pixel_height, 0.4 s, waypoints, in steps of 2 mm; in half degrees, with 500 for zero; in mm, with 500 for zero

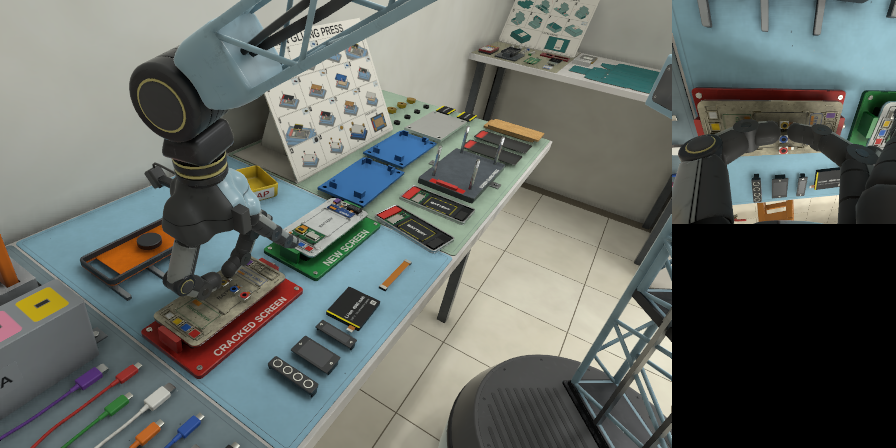R -119 438 488, 6 99 10, 57 -12 81, 7, tips 0 -16 158, 30 125 157, 0 14 160, -30 116 164. Camera 1285, 5 56 83, 100 -10 0

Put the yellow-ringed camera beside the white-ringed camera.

R223280421500498500499t500500500i500499501m500500500r500505495
